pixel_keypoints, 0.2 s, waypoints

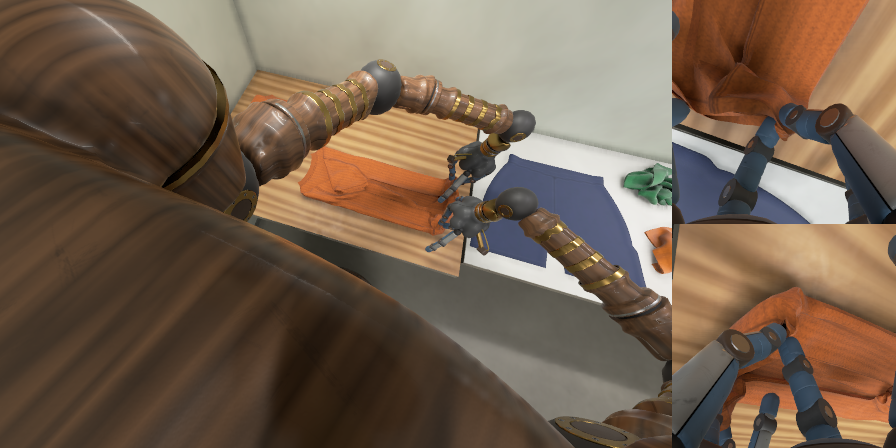R 399 -2 822, -14 17 98, -80 -60 -1, 0, tips 0 -11 182, 116 0 177, 0 7 182, -115 0 177. L 468 -180 884, -10 31 94, -80 -58 11, 0, tips 0 7 179, 116 0 177, 2 -12 180, -116 0 177. Base. Head 38 70. Camera 1656, 0 -33 -94

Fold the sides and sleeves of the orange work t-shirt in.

R629485488608498490604492489t500531479i500500500m500458470r500500500 L636401489612424491619432490t500475483i501500500m498538471r499500499 B500500500
